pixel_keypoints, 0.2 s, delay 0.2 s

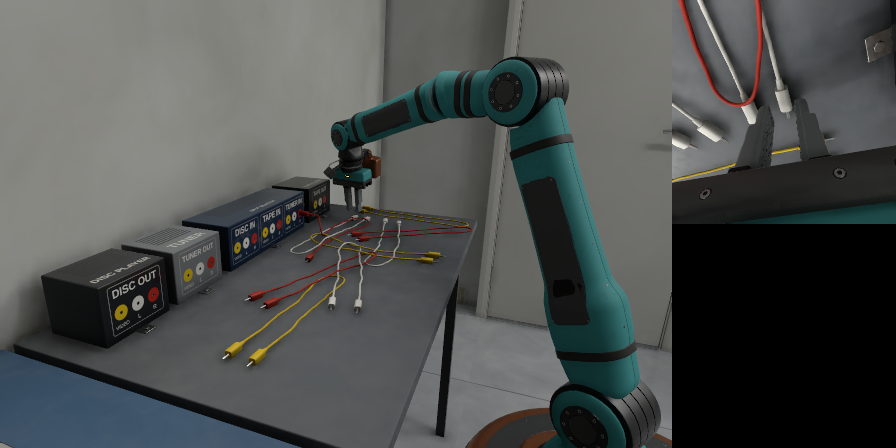R 55 -51 1375, 8 91 41, -81 -18 55, 22. Camera 1198, 1 -96 -29

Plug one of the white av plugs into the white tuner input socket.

R514428506523486505511483505
